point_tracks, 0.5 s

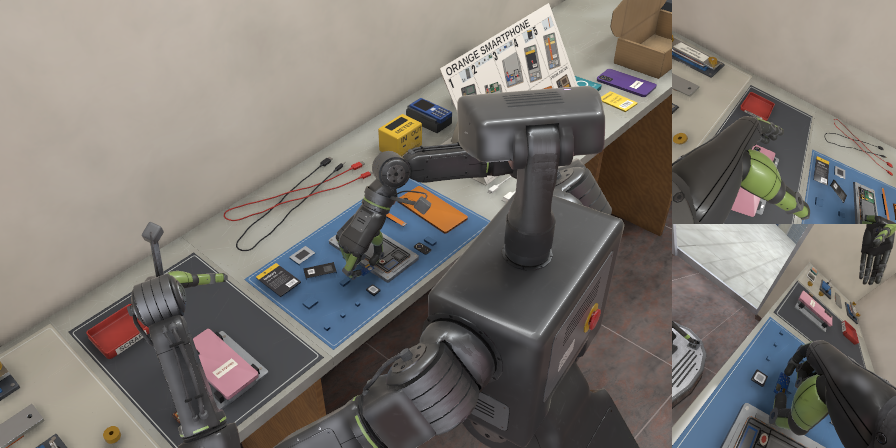R 60 98 1562, 8 76 64, -72 49 -49, 16, tips 17 25 107, 18 68 108, 6 45 64, -10 42 58, -22 41 52. L -247 101 1312, 52 -6 85, 84 -14 -52, 96, tips 15 12 123, 21 -106 124, 4 -106 125, -13 -107 122, -28 -104 102. Base. Camera 1148, -8 -75 -66
0: (360.5, 226.2, 1.484)
1: (369.7, 265.5, 1.570)
2: (357.6, 274.5, 1.553)
3: (0.017, 0.025, 0.107)
4: (0.018, 0.068, 0.108)
5: (0.006, 0.045, 0.064)
6: (-0.010, 0.042, 0.058)
7: (-0.022, 0.041, 0.052)
10: (143.1, 289.7, 1.209)
11: (218.9, 277.0, 1.282)
12: (169.4, 284.0, 1.342)
13: (0.015, 0.012, 0.123)
14: (0.021, -0.106, 0.124)
15: (0.004, -0.106, 0.125)
16: (-0.013, -0.107, 0.122)
17: (-0.028, -0.104, 0.102)
base: (0.000, 0.000, 0.000)

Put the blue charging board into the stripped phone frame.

0: (386.0, 216.8, 1.528)
1: (391.3, 257.9, 1.609)
2: (384.7, 262.8, 1.599)
3: (0.018, 0.029, 0.105)
4: (0.018, 0.064, 0.107)
6: (-0.010, 0.042, 0.057)
7: (-0.021, 0.041, 0.052)
10: (143.3, 289.5, 1.210)
11: (219.1, 276.8, 1.282)
12: (169.5, 283.8, 1.342)
